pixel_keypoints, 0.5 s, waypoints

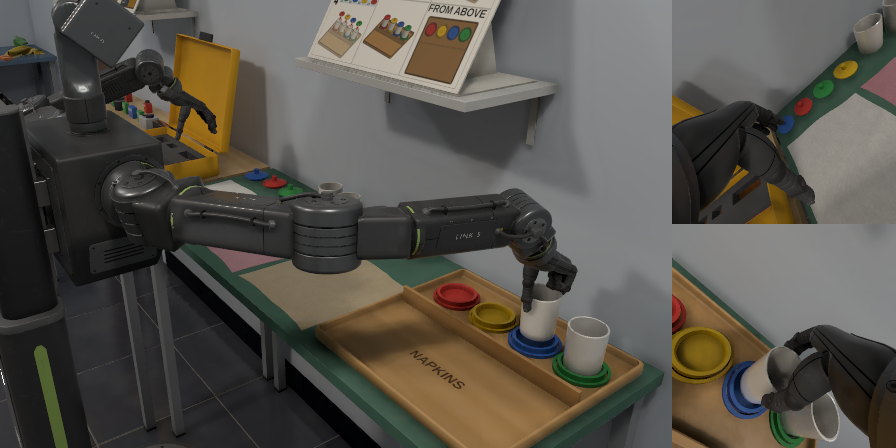R 339 124 1065, 1 91 41, 81 -24 53, 54, tips 13 7 105, 20 74 105, 5 74 105, -8 34 48, -18 34 43. L -360 -234 1658, 0 91 41, -81 24 -53, 81, tips 13 10 103, 18 -89 104, 3 -90 105, -11 -90 102, -24 -88 86. Base. Camera 645, 0 -91 -41

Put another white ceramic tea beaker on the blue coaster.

R710518504689624507712607500t501515499i500494500m500491499r500500501l500500500 L356294500 B500500500
